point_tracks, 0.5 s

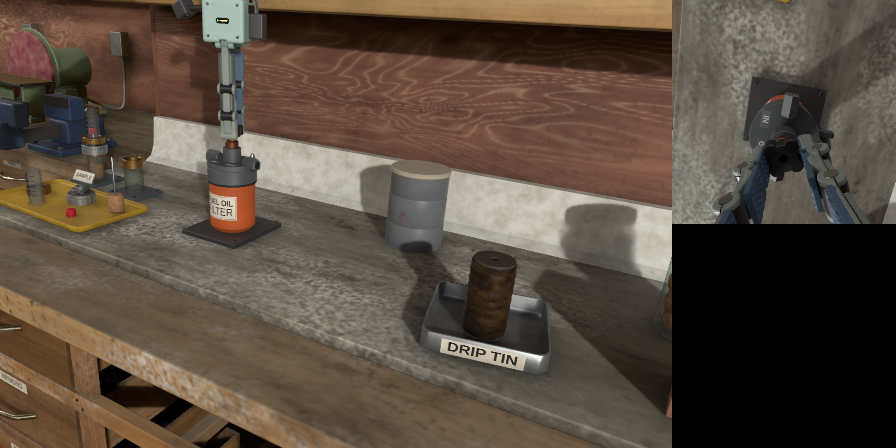R -164 -159 862, -5 94 35, 7 -34 94, 30. Base. Camera 342, 6 -94 -35
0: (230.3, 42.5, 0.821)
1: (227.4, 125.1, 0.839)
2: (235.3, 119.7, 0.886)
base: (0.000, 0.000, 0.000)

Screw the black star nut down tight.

0: (230.2, 42.6, 0.822)
1: (224.9, 122.4, 0.859)
2: (237.4, 122.2, 0.867)
